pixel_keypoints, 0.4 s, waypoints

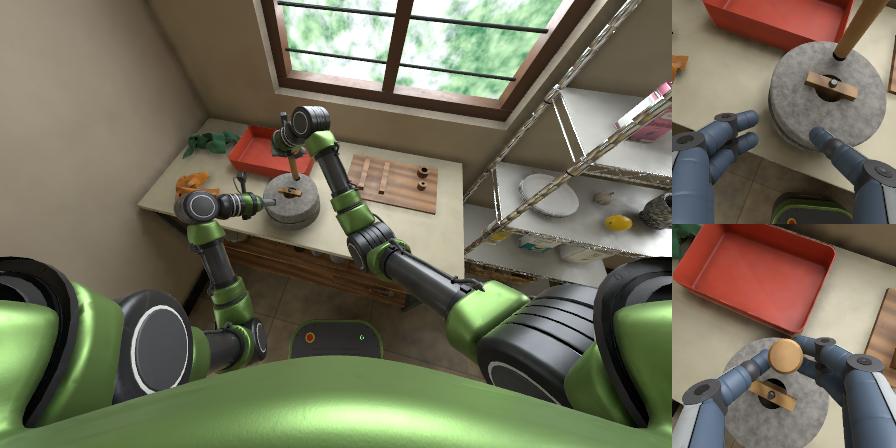R -158 -242 770, -12 -2 99, 97 -22 12, 17, tips 0 -17 145, 12 17 146, -12 18 146. L -250 -72 732, -2 -15 99, 100 -2 1, 47, tips 0 33 145, 12 -32 146, -12 -32 147. Base. Camera 795, 0 -49 -87

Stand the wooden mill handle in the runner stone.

R451376501451394502458392500t500511496i500491497m500491497 L409469500435465500412466500t500500500i500501500m500501500
